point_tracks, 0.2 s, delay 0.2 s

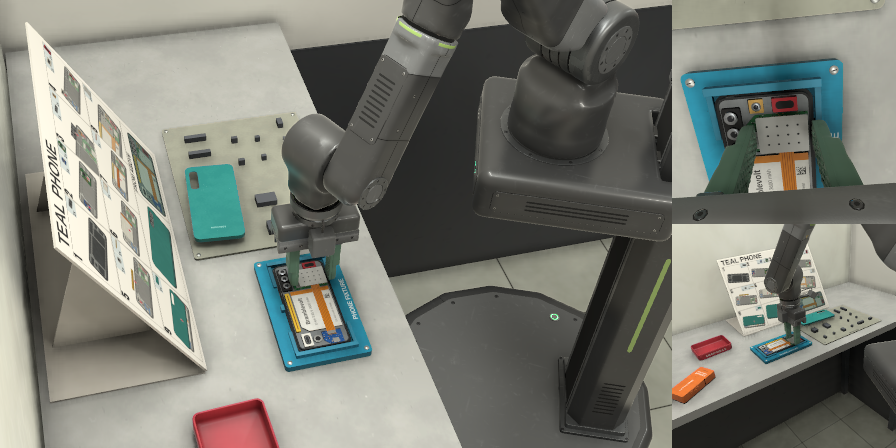R -34 67 1398, -6 71 71, 96 -16 24, 43. Camera 1060, 6 -71 -71
0: (314.9, 209.8, 1.314)
1: (289.4, 274.8, 1.391)
2: (332.5, 267.3, 1.406)

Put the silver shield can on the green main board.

0: (314.5, 208.3, 1.311)
1: (285.0, 274.2, 1.387)
2: (335.9, 265.4, 1.404)
